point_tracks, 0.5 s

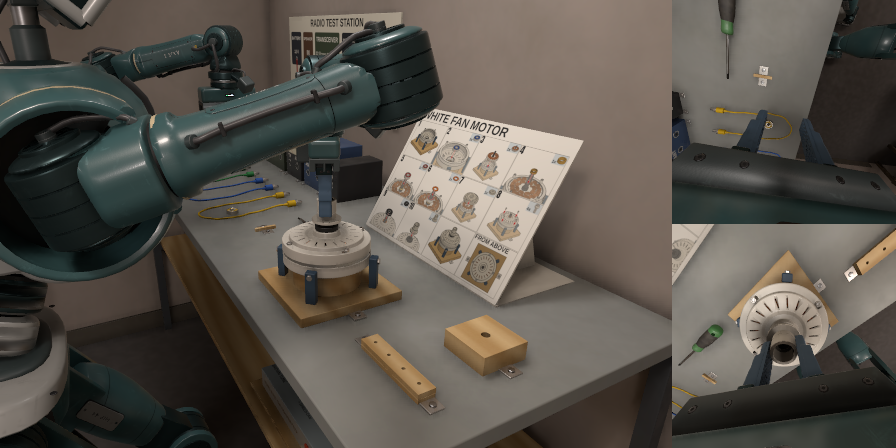R -17 -31 848, 1 93 36, 0 36 -93, 32. L -227 -170 1090, -1 93 36, -91 15 -40, 46. Base. Camera 436, 0 -93 -36
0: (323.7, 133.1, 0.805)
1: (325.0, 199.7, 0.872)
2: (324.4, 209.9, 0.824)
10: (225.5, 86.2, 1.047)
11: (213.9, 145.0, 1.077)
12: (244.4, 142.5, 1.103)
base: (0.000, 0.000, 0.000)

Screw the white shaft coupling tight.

0: (324.8, 133.2, 0.804)
1: (330.7, 204.0, 0.851)
2: (318.9, 205.5, 0.844)
10: (225.6, 86.2, 1.046)
11: (214.0, 145.1, 1.077)
12: (244.6, 142.5, 1.103)
